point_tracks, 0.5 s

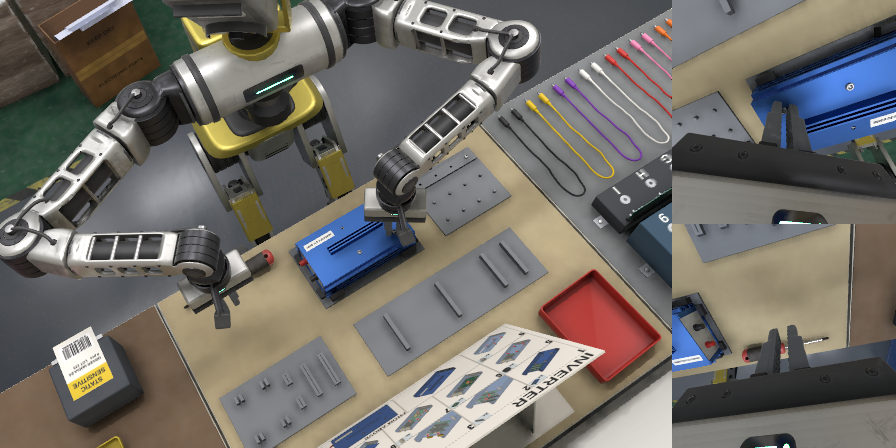R -192 139 1112, 7 46 89, -85 50 -19, 11. L 113 10 1210, 6 46 89, -100 -2 8, 8. Base. Camera 1155, -7 -46 -89
0: (211.3, 274.9, 1.005)
1: (235.4, 296.2, 1.115)
2: (220.2, 305.2, 1.109)
10: (394.5, 197.8, 1.104)
11: (385.8, 228.0, 1.211)
12: (400.1, 228.4, 1.209)
base: (0.000, 0.000, 0.000)

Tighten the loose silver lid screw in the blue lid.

0: (211.5, 275.0, 1.005)
1: (235.6, 296.3, 1.115)
2: (220.4, 305.2, 1.109)
10: (394.9, 197.5, 1.104)
11: (382.6, 227.9, 1.212)
12: (404.7, 228.4, 1.208)
